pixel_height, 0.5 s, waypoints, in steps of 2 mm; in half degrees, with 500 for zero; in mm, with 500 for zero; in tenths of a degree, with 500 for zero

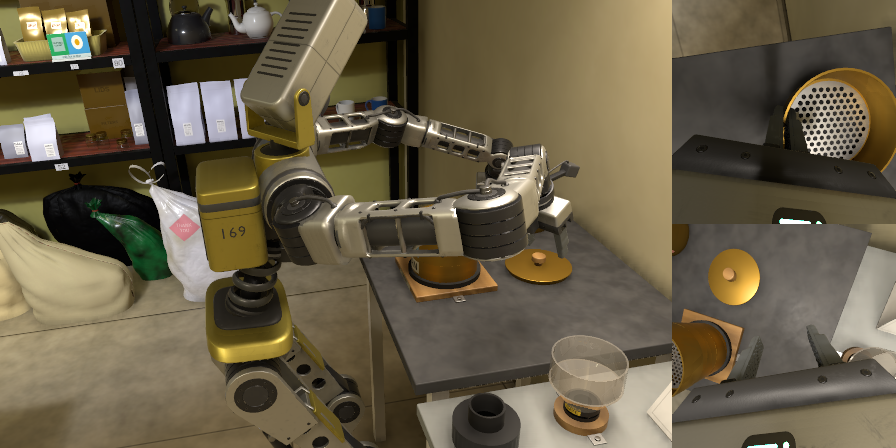R 370 580 1027, 31 92 26, 63 0 -77, 62. L 395 730 1505, 9 92 39, 97 0 -23, 5. Base. Camera 1566, -3 45 89, 100 6 0

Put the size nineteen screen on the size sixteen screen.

R545243493 L471177484500516500496
